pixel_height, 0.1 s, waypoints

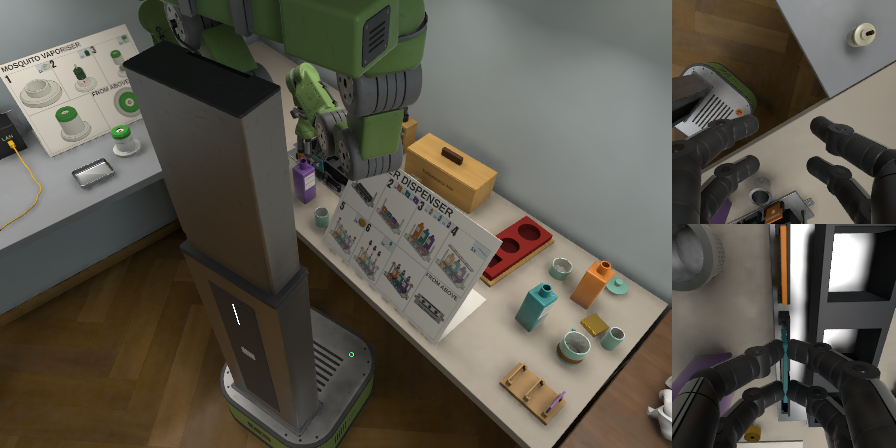R -67 962 1123, 11 99 -9, 75 -2 66, 0, tips 19 -5 146, 18 8 147, -18 7 146, -18 -6 145. L -442 796 1158, 0 100 0, -13 0 99, 39, tips 18 28 147, 18 -28 147, -18 -28 147, -18 27 147. Base. Camera 1039, -1 75 66, 100 1 0

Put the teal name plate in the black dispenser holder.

R316156076500500500501t500529480i500457467m500459469r500538471 L182104243500501500501i500499500m500499500r500500500 B500500500
